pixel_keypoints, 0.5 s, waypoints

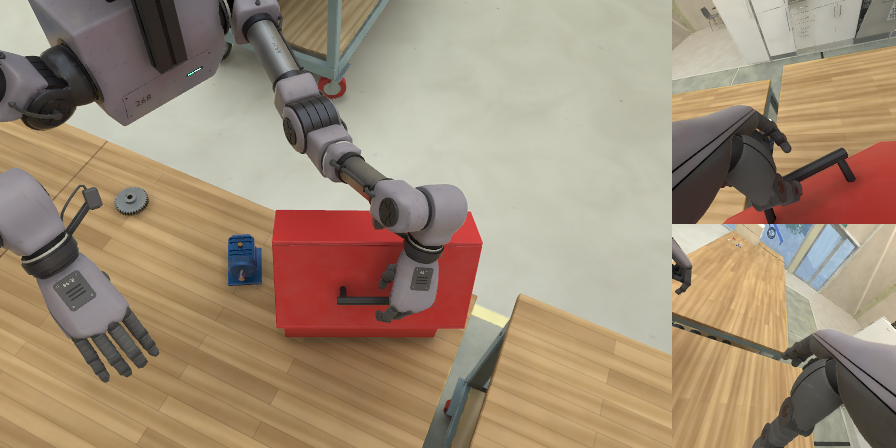R -298 141 783, -3 54 84, 69 62 -37, 96, tips 15 -12 123, 26 105 124, 5 106 125, -16 106 122, -40 102 103. L 86 135 1011, -29 32 90, 0 -94 33, 23, tips 15 -20 124, 23 -73 125, 5 -44 74, -11 -40 66, -27 -38 60. Base. Camera 2261, 3 -54 -84

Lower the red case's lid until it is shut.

R258592500 L567596529540603524541629528t500494500i500508500m500500499r500500500l500500500 B500500500
